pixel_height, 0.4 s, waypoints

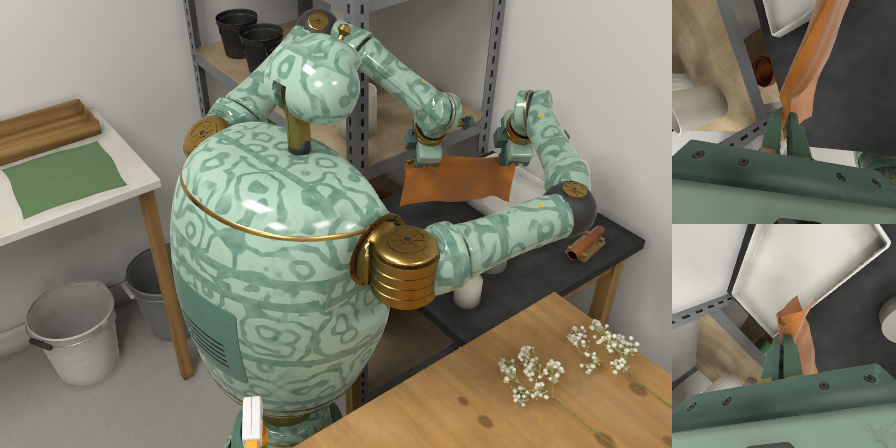R 352 865 1350, -8 86 50, 0 51 -86, 2. L 162 863 1351, -10 85 51, 3 52 -86, 9. Base. Camera 1044, -2 61 79, 100 2 0

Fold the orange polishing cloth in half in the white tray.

R526161179520529502498 L440149180521526500495 B500500500
